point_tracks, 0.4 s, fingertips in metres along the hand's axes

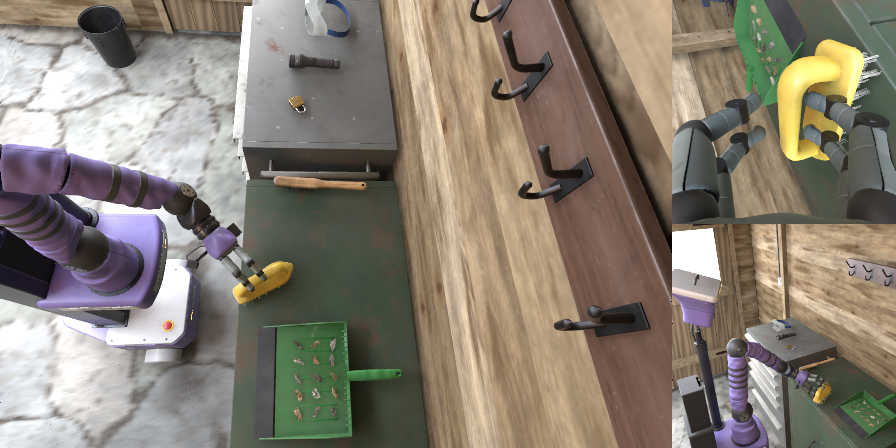R -196 132 873, 63 75 20, -32 1 95, 39, tips 18 -28 147, 18 27 147, -18 27 147, -18 -27 147. Camera 950, 9 -40 -91
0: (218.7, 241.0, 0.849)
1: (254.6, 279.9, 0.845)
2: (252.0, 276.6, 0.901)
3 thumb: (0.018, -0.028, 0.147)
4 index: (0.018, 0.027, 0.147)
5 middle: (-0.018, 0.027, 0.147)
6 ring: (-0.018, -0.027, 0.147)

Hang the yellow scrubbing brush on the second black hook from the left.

0: (219.1, 241.7, 0.853)
1: (254.5, 279.9, 0.857)
2: (252.6, 277.5, 0.898)
3 thumb: (0.018, -0.017, 0.145)
4 index: (0.018, 0.016, 0.144)
5 middle: (-0.018, 0.016, 0.144)
6 ring: (-0.018, -0.016, 0.144)
